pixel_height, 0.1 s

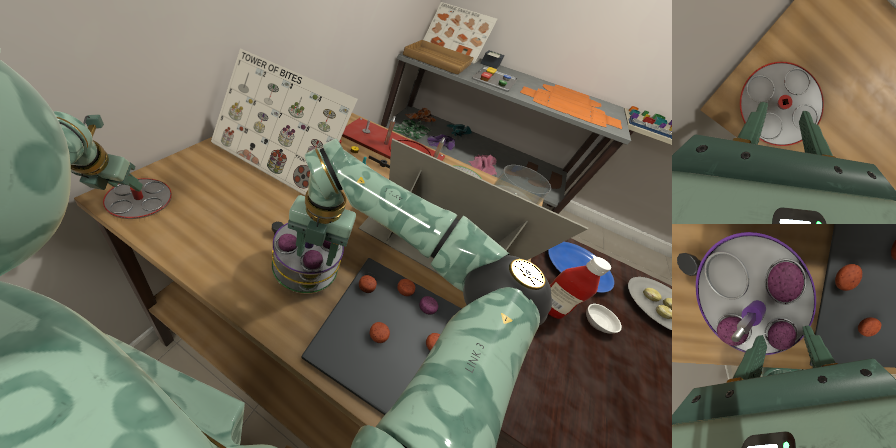R 39 488 400, 0 100 0, 96 0 -27, 52. L -424 539 597, 5 86 50, 99 1 -10, 46. Base. Camera 605, 11 70 71, 99 -16 0

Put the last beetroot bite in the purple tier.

R331252130498496500500 L124183067 B500500500
